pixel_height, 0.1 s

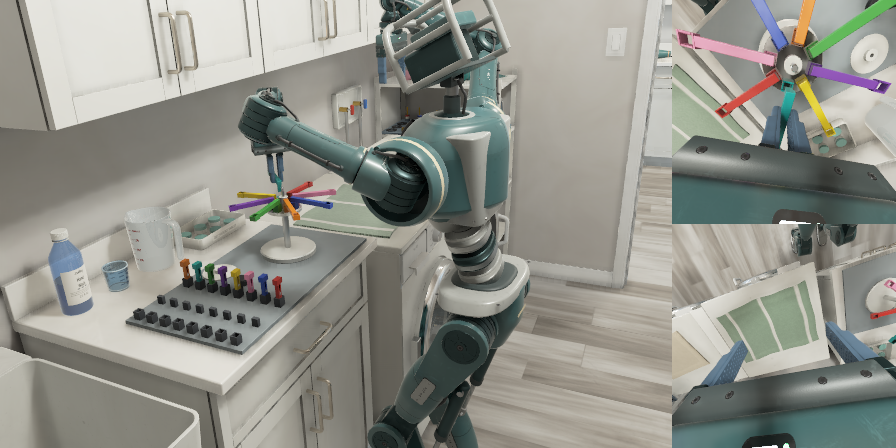R 150 262 1777, 0 100 0, -53 0 -85, 110. L -188 472 1527, -1 100 2, -95 0 -30, 11. Base. Camera 680, -2 37 93, 100 6 0

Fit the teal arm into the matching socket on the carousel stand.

R392075419 L276177206500500500489 B500500500
